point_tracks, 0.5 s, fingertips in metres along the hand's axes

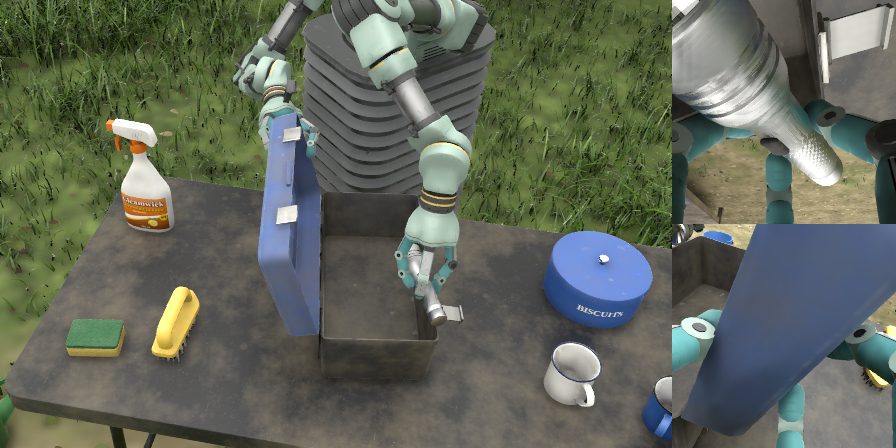R -96 -133 1459, 18 81 -56, -96 26 6, 54, tips 0 -44 147, 23 20 145, -23 20 145. L 153 108 1272, -11 92 38, 93 -3 35, 31, tips 0 23 150, 18 -14 145, -19 -15 146. Camera 1109, 5 -74 -67
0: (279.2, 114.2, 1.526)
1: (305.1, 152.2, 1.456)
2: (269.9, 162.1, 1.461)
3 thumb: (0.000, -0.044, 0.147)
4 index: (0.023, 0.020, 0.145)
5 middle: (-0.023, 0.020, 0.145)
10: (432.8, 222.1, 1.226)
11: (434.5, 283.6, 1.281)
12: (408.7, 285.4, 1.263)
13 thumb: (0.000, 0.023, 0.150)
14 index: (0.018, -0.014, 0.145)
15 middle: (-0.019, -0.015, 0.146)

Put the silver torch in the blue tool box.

0: (279.2, 114.1, 1.526)
1: (302.1, 152.8, 1.457)
2: (273.9, 160.9, 1.461)
3 thumb: (0.000, -0.036, 0.145)
4 index: (0.021, 0.012, 0.144)
5 middle: (-0.021, 0.012, 0.144)
10: (390.2, 200.6, 1.264)
11: (387.5, 261.6, 1.316)
12: (368.6, 261.0, 1.306)
13 thumb: (0.000, 0.007, 0.144)
14 index: (0.013, -0.005, 0.141)
15 middle: (-0.016, -0.006, 0.143)
